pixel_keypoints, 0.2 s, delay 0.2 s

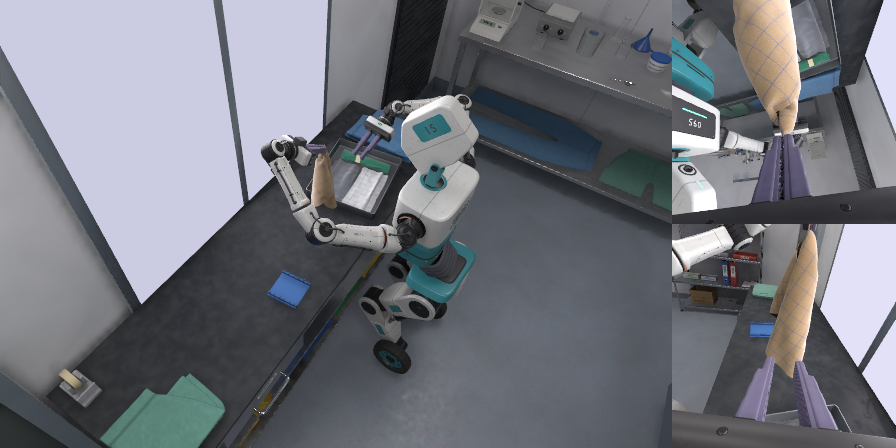R 96 -291 1963, -61 78 -14, -76 -53 37, 27. L -53 -274 1717, 58 -16 80, -71 -57 40, 2. Base. Camera 1639, 6 -62 -78

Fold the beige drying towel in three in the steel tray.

R539363500 L464395502481382499484384502 B500500500
